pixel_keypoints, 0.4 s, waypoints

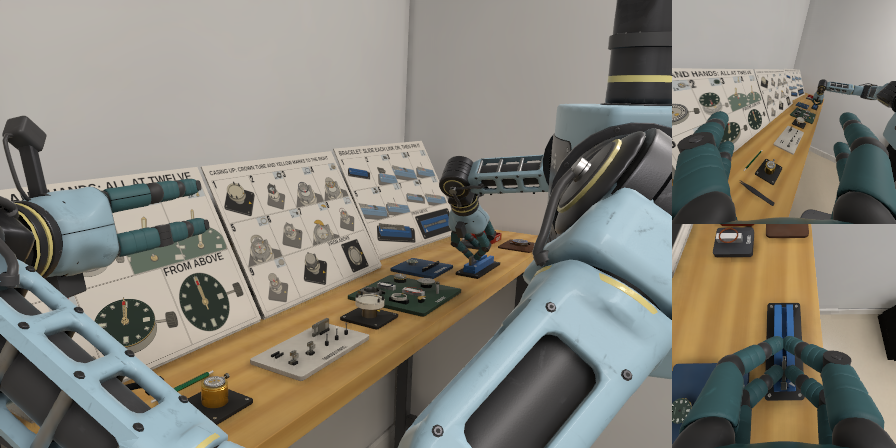R 323 57 1388, 32 70 64, 83 13 -55, 0, tips 19 -7 130, 19 6 130, -19 8 131, -19 -8 132. L -196 -5 569, 21 -13 97, 96 -16 -23, 112, tips 19 66 131, 19 -66 131, -19 -66 131, -19 66 131. Base. Camera 397, 1 -98 -21

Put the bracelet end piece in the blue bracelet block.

R629485501634539501642541501t500502500i500497499m500495498r500506498 L207519500 B500500500
